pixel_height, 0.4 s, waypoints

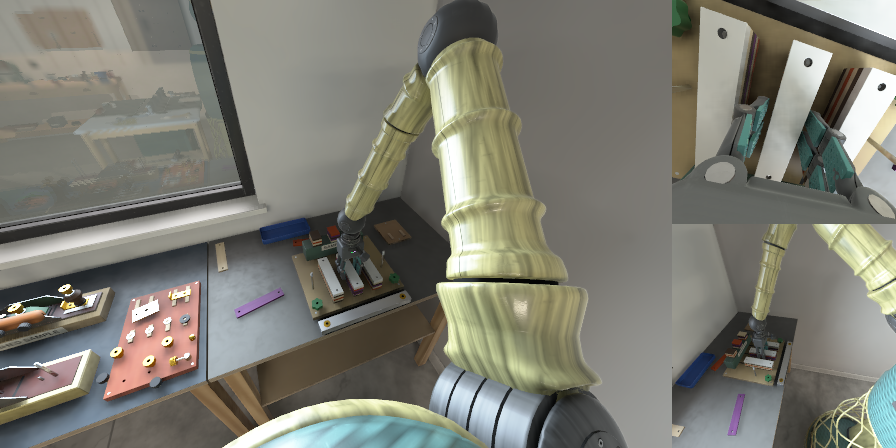R 48 710 603, 0 100 0, -93 0 -37, 50. Base. Camera 757, 0 63 77, 100 0 0

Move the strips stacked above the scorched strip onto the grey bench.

R348271029500500500500 B500500500
